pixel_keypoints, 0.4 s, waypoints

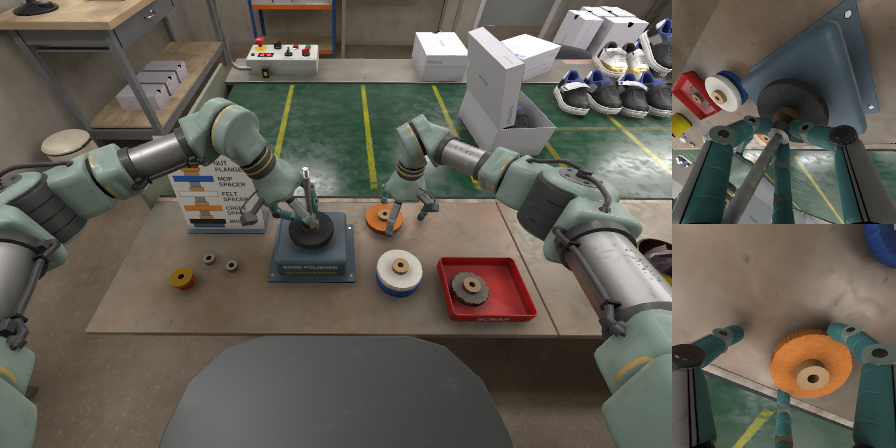R 166 -21 772, 0 64 77, -100 0 0, 105, tips 0 -58 146, 54 30 146, -53 30 146. L -61 -15 621, 46 57 69, -89 29 35, 21, tips 0 15 144, 19 -13 146, -15 -11 145. Base. Head 0 50. Camera 1384, 0 -64 -77

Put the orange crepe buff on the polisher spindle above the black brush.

R569436500583487500540487500t500499500i495498500m505498500 L437429495458492501483479490t500515502i508497499m491496500 B500500500 E500499
